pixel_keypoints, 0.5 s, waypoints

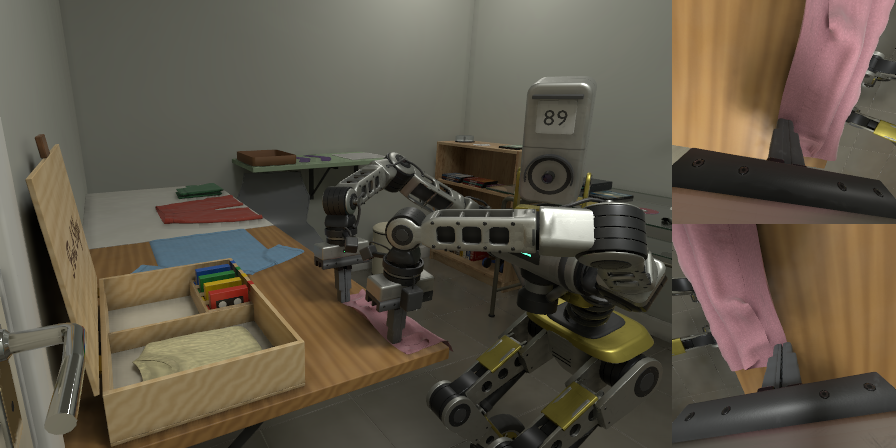R 17 157 956, 4 98 18, -90 12 -43, 1. L 106 202 798, -5 93 36, 89 -11 43, 0. Base. Camera 423, 1 -96 -27

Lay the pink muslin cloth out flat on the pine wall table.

R511526509519602510508606508 L572576510570661510561665510
